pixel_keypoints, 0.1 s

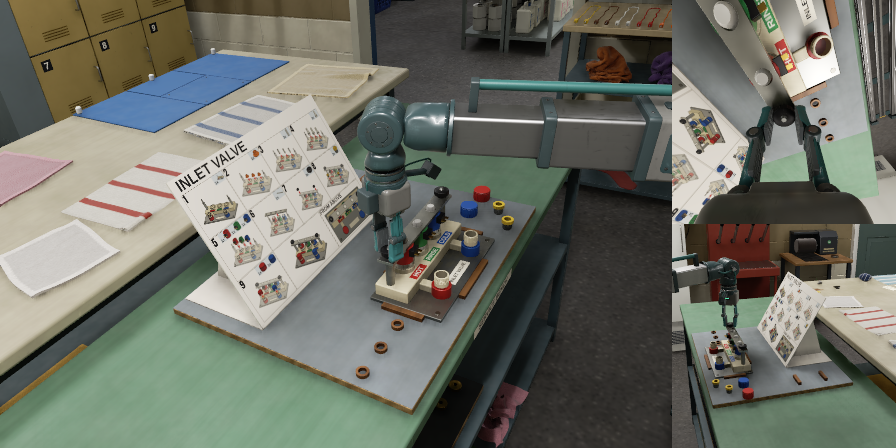R 91 40 993, 9 83 54, 54 42 -73, 27. Camera 709, -9 -84 -54

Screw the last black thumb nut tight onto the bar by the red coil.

R548445502550526499553544504
